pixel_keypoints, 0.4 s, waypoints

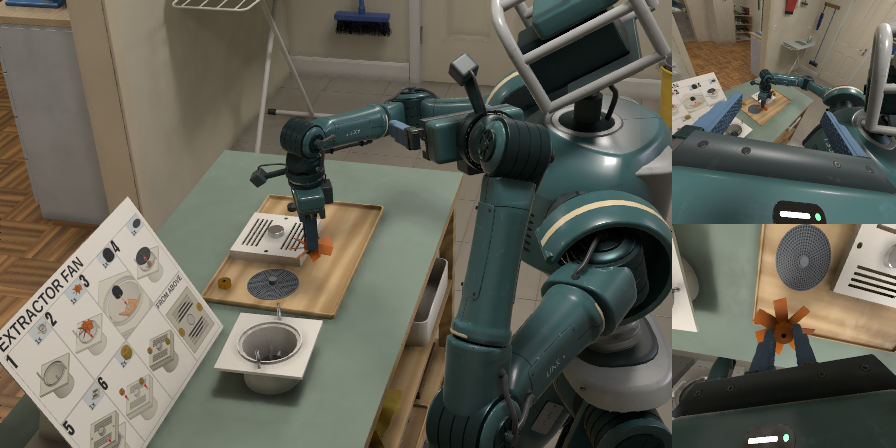R -46 27 1767, 6 84 54, -18 -52 84, 25. L 132 -128 1193, -27 -25 93, 96 -19 22, 110. Base. Camera 1091, -5 -85 -53

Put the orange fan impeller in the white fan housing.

R436492413446586422440577411 L643369500 B500500500
